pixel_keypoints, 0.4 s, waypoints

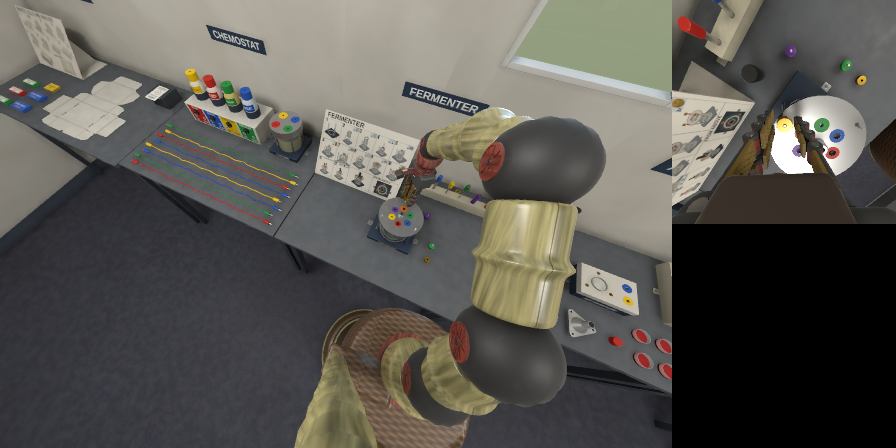R 286 -101 902, 0 45 89, 21 87 -44, 32. Base. Camera 1722, 0 -44 -90

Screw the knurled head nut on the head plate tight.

R581432500568455495574466505 B500500501
